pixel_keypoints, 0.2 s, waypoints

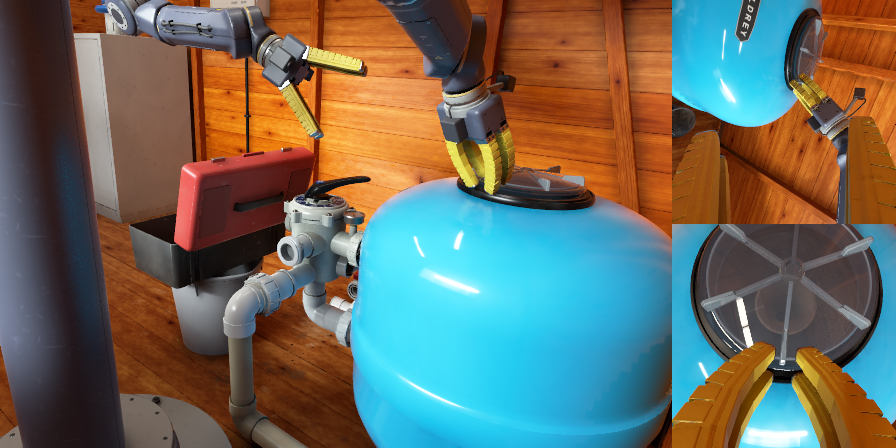R 256 -70 769, 38 76 52, 50 30 -81, 19. L 11 -217 827, 77 62 -17, 59 -79 -19, 110. Camera 804, 5 -95 -32

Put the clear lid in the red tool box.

R636346501646436494658441509 L455266501527273499484366501
